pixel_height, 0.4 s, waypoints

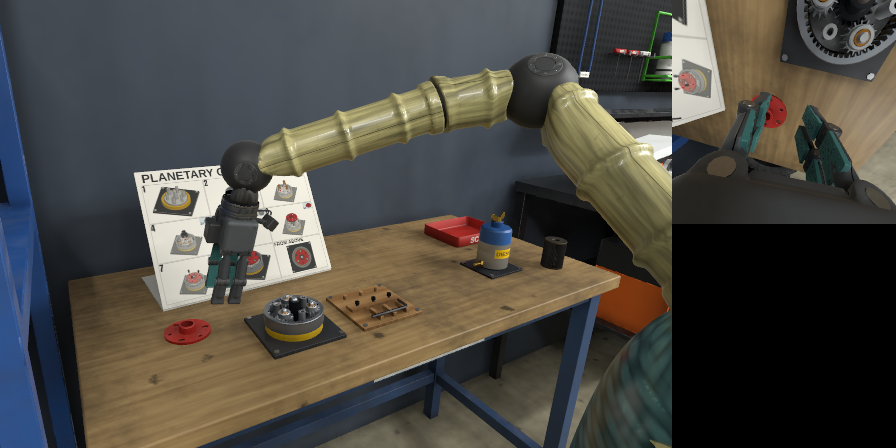R -195 369 755, -23 97 5, 41 15 -90, 44. Base. Camera 473, 1 31 95, 100 -3 0

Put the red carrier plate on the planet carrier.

R180291083484561526500 B500500500
